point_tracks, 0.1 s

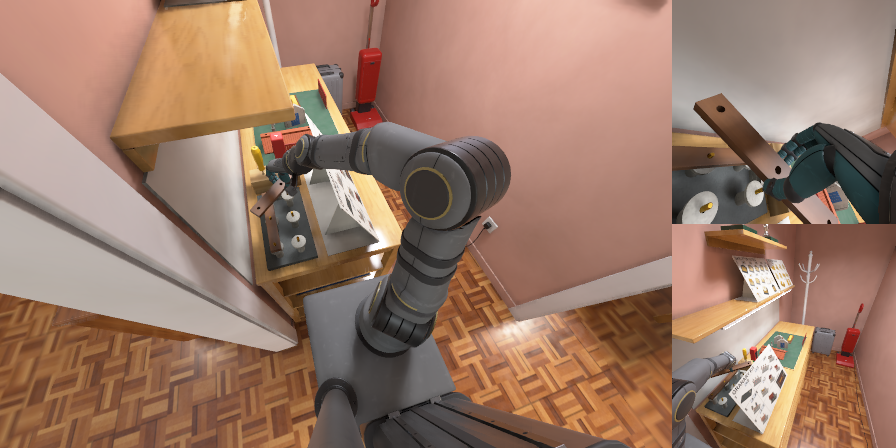R -164 -119 663, -9 42 90, -85 -50 14, 27, tips 13 20 105, 17 59 105, 4 59 105. Base. Head -15 58. Camera 715, 0 -53 -85
0: (273.3, 154.6, 0.554)
1: (286.2, 186.5, 0.659)
2: (273.1, 178.9, 0.666)
3: (0.013, 0.020, 0.105)
4: (0.017, 0.059, 0.105)
5: (0.004, 0.059, 0.105)
base: (0.000, 0.000, 0.000)
head: (-0.261, 1.011)

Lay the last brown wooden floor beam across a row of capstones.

0: (273.6, 159.1, 0.573)
1: (283.0, 190.2, 0.675)
2: (275.9, 183.9, 0.683)
3: (0.013, 0.035, 0.101)
4: (0.018, 0.050, 0.103)
5: (0.003, 0.054, 0.104)
